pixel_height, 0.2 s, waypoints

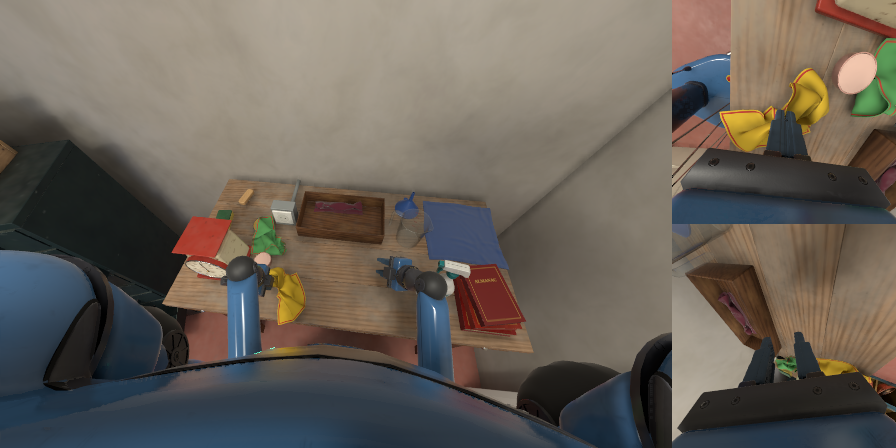R 157 719 309, -36 74 56, -10 57 -82, 30. L -246 788 262, 2 99 13, 8 -13 99, 2. Base. Camera 879, 0 83 56, 100 0 0

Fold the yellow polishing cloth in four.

L268282104504500500498
